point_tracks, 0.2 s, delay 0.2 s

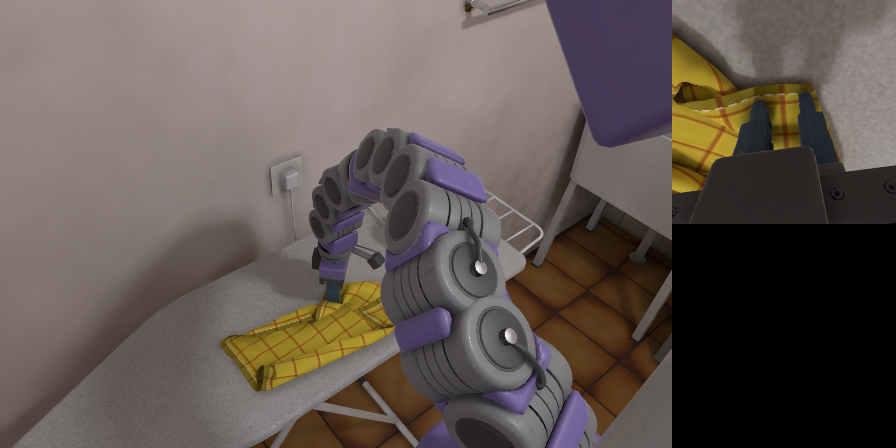R -3 145 1134, -1 72 69, 17 -68 71, 26. Base. Camera 1782, 1 -73 -68
0: (334.2, 252.0, 1.051)
1: (331.9, 297.9, 1.118)
2: (335.4, 281.8, 1.150)
base: (0.000, 0.000, 0.000)

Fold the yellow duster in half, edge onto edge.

0: (334.1, 253.0, 1.054)
1: (331.8, 298.8, 1.121)
2: (335.3, 282.7, 1.153)
